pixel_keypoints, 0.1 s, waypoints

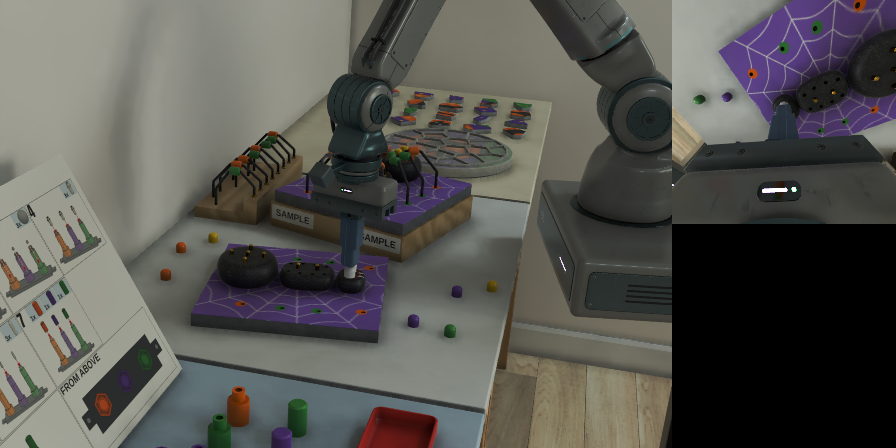R 20 46 1381, -5 93 36, -88 -22 42, 0. Base. Camera 1419, 5 -93 -36

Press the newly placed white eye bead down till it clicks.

R518436505519556504507552504 B500500500
